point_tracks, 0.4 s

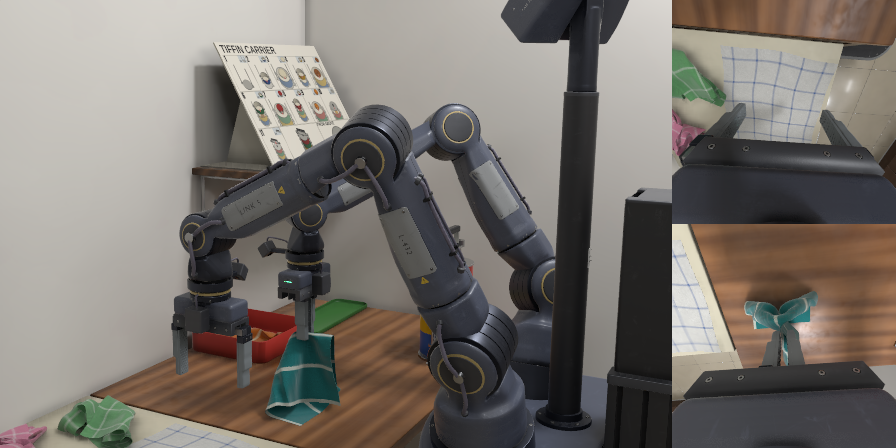R -56 196 1572, 0 98 19, 49 -16 86, 9. L -194 232 1353, 0 98 18, 87 9 -48, 108. Base. Camera 625, 1 -98 -18
0: (303.8, 266.6, 1.550)
1: (300.1, 332.9, 1.560)
2: (308.3, 328.6, 1.585)
10: (209.4, 297.3, 1.331)
11: (244.9, 378.6, 1.322)
12: (178.9, 364.4, 1.383)
base: (0.000, 0.000, 0.000)

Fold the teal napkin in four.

0: (301.5, 267.0, 1.553)
1: (298.3, 332.9, 1.564)
2: (305.4, 329.2, 1.586)
10: (209.4, 297.3, 1.331)
11: (244.9, 378.7, 1.322)
12: (178.9, 364.5, 1.383)
